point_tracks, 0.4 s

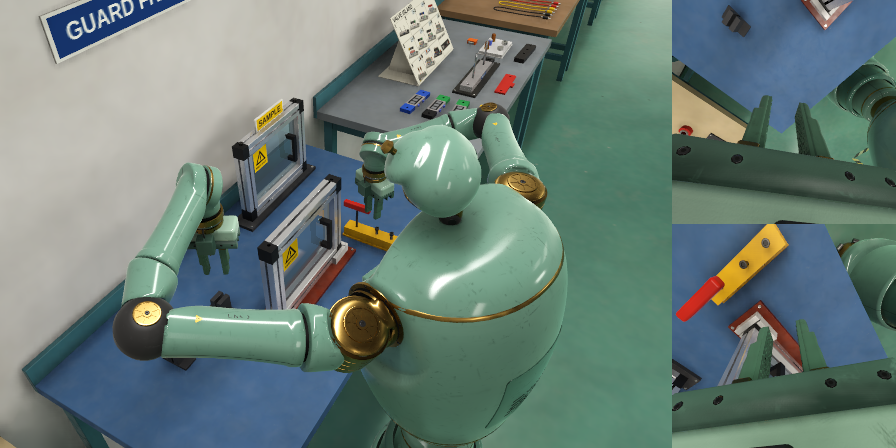R 103 -36 1566, 0 75 66, 60 53 -60, 28. L -244 88 1136, 1 75 66, 100 -1 0, 28. Base. Camera 1201, -1 -75 -66
0: (373.8, 175.5, 1.487)
1: (366.4, 205.7, 1.581)
2: (377.3, 214.4, 1.552)
10: (205.7, 222.1, 1.057)
11: (227.0, 266.2, 1.136)
12: (203.5, 266.5, 1.136)
base: (0.000, 0.000, 0.000)

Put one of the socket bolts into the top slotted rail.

0: (388.4, 186.4, 1.569)
1: (381.1, 214.0, 1.664)
2: (390.8, 223.0, 1.634)
10: (205.7, 222.1, 1.057)
11: (226.9, 266.2, 1.136)
12: (203.4, 266.6, 1.136)
